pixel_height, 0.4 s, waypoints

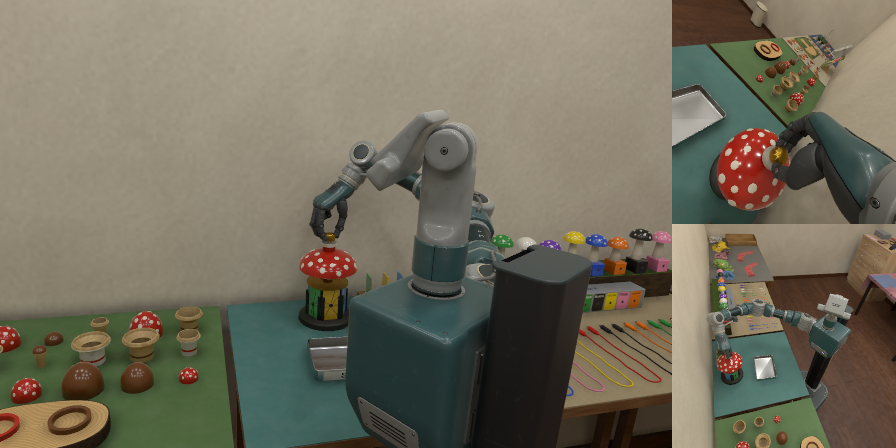R 1 411 1277, 0 100 1, -89 0 -46, 22, tips 15 27 124, 24 65 125, 6 63 126, -10 42 56, -22 42 51. Base. Camera 653, 1 29 96, 100 -5 0

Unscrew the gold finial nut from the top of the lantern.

R329233242499455500485t500502500i500499500m500499500r500499500l501499501 B500500500
